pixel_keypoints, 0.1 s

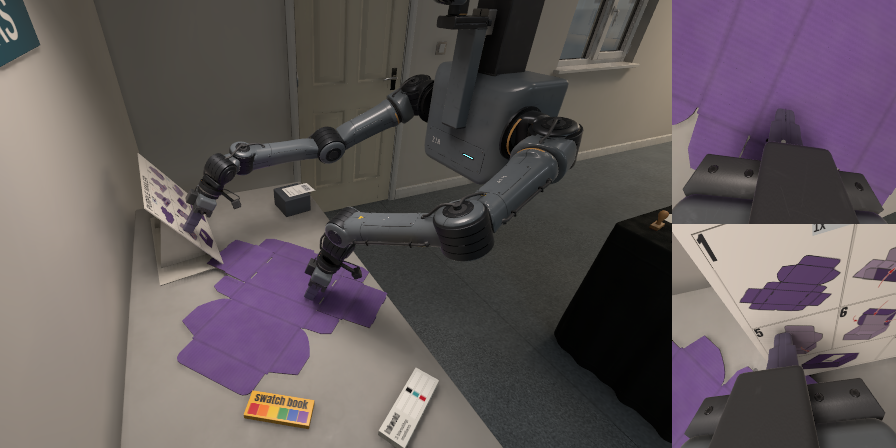R -439 10 1074, -54 80 26, -39 -51 77, 0. L -74 203 1039, -40 73 55, 19 -53 83, 0. Base. Camera 760, 2 -84 -55

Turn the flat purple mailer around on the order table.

R372455502355507502354502502 L491563509477598512475608506 B500500500
